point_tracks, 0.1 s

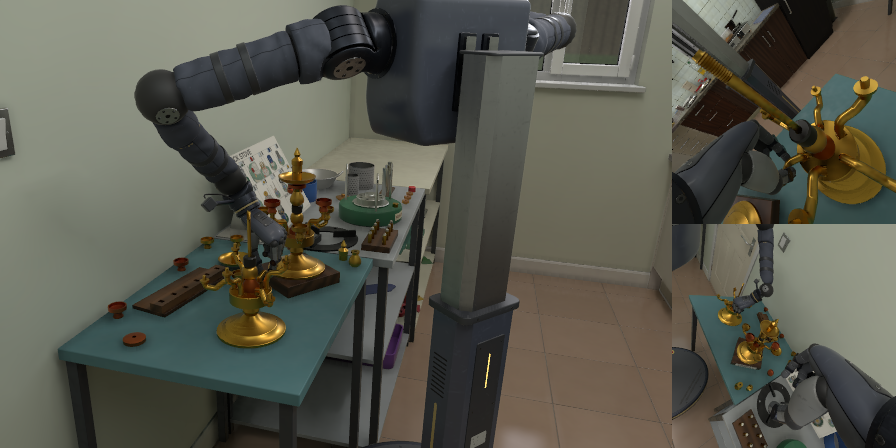R 177 -346 1513, -3 94 33, -96 7 -28, 25, tips 15 19 124, 15 74 125, 6 44 74, -10 40 66, -21 40 59. L -162 105 1285, -5 92 38, -89 -21 39, 2, tips 16 -35 124, 16 -59 126, 7 -45 63, -10 -43 56, -22 -42 51. Base. Camera 656, 3 -94 -33
0: (403.6, 47.9, 1.474)
1: (408.3, 94.4, 1.520)
2: (393.0, 94.5, 1.507)
3: (0.015, 0.019, 0.124)
4: (0.015, 0.074, 0.125)
5: (0.006, 0.044, 0.074)
6: (-0.010, 0.040, 0.066)
7: (-0.021, 0.040, 0.059)
10: (264.4, 220.5, 1.240)
11: (260.3, 267.8, 1.290)
12: (268.5, 270.2, 1.281)
13: (0.016, -0.035, 0.124)
14: (0.016, -0.059, 0.126)
15: (0.007, -0.045, 0.063)
16: (-0.010, -0.043, 0.056)
17: (-0.022, -0.042, 0.051)
base: (0.000, 0.000, 0.000)

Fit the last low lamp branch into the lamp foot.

0: (403.7, 47.9, 1.474)
1: (408.3, 94.4, 1.519)
2: (393.1, 94.5, 1.507)
5: (0.006, 0.043, 0.073)
7: (-0.021, 0.040, 0.060)
10: (264.6, 220.2, 1.240)
11: (259.8, 267.4, 1.290)
12: (269.3, 270.1, 1.280)
13: (0.016, -0.032, 0.124)
14: (0.016, -0.062, 0.126)
